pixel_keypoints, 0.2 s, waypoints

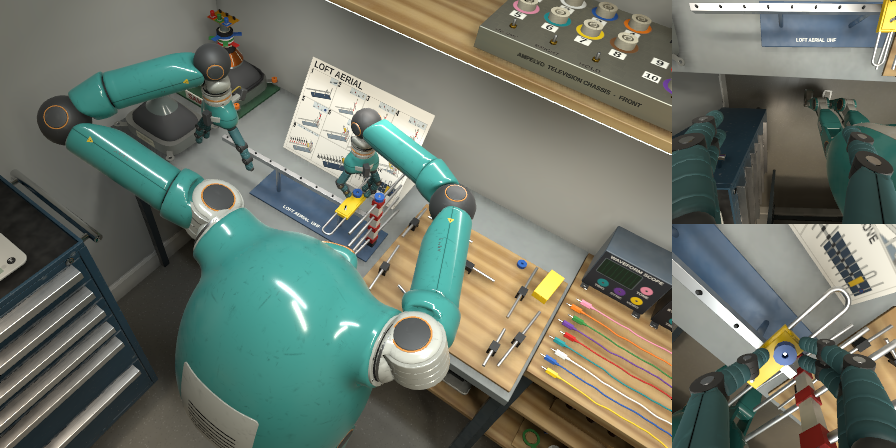R 57 -87 1391, -6 62 78, 96 -17 21, 32, tips 0 -25 145, 12 24 147, -12 24 147. L -255 -171 1201, -6 62 78, 80 50 -33, 126, tips 0 75 145, 12 -74 147, -12 -74 147. Base. Camera 1186, 6 -62 -78

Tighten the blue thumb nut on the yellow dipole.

R525403500514456497526445503t500501500i500500500m500500500 L383327500 B500500500
